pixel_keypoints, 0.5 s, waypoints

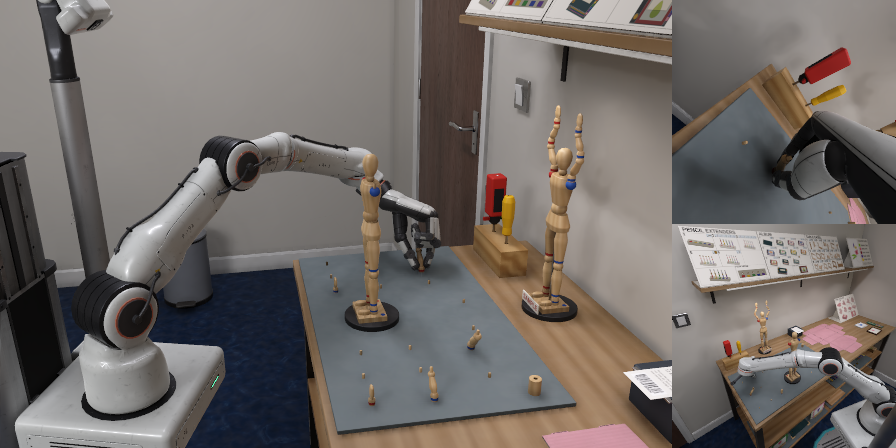R 215 95 1608, 13 99 -3, 99 -13 5, 0, tips 21 52 177, 23 80 178, 9 61 100, -14 57 89, -30 56 80. Camera 697, -3 -94 -35

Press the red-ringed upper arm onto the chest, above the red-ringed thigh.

R579479490580550497588548497t501511497i501492498m500500492r499501492l500502494
